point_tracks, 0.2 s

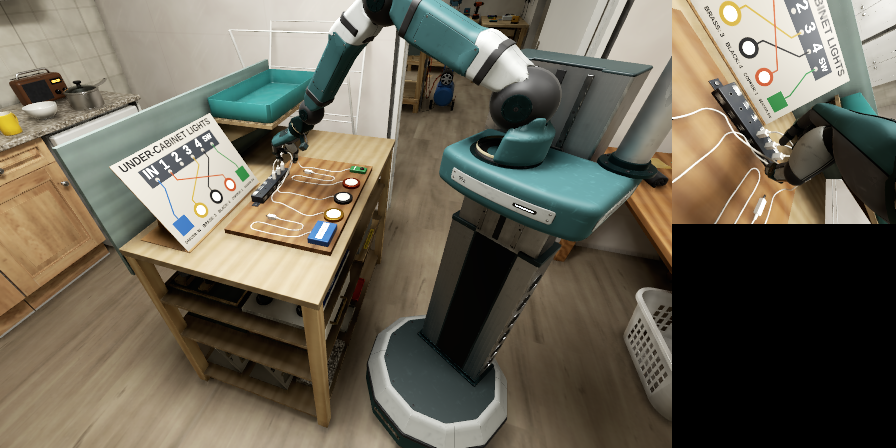R -172 -230 1104, 6 52 85, -97 -18 18, 20, tips 16 22 124, 16 71 126, 7 43 74. Base. Camera 644, -2 -78 -62
0: (279.2, 132.0, 1.002)
1: (291.8, 158.9, 1.101)
2: (281.1, 157.3, 1.108)
3: (0.016, 0.022, 0.124)
4: (0.016, 0.071, 0.126)
5: (0.007, 0.043, 0.074)
base: (0.000, 0.000, 0.000)

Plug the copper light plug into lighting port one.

0: (284.8, 129.3, 1.010)
1: (295.0, 158.6, 1.103)
2: (284.9, 155.8, 1.112)
3: (0.016, 0.021, 0.124)
4: (0.016, 0.072, 0.126)
5: (0.007, 0.044, 0.074)
